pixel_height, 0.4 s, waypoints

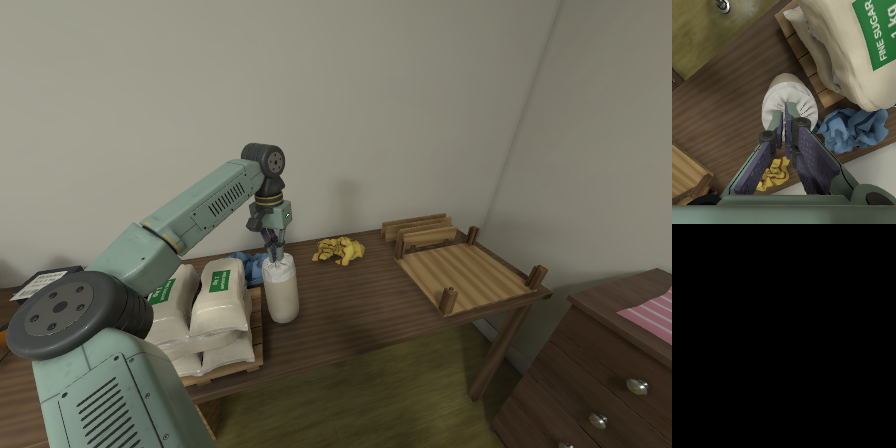R -154 369 506, 0 100 0, -96 0 28, 1. Base. Camera 598, 0 48 88, 100 0 0

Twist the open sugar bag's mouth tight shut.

R277253229500500500528 B500500500
